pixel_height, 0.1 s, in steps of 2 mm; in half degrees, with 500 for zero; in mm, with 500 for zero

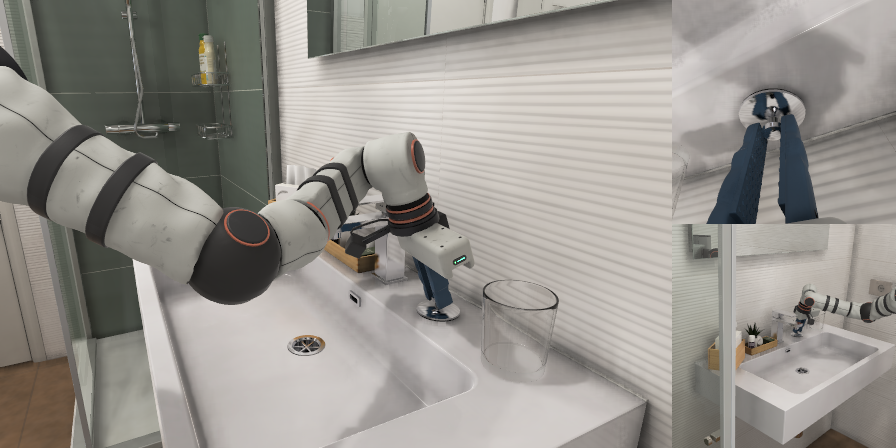R 142 280 604, 31 94 10, -32 0 95, 18. Camera 1170, 0 28 96, 100 1 0

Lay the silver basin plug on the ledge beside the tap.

R433291444500500500525
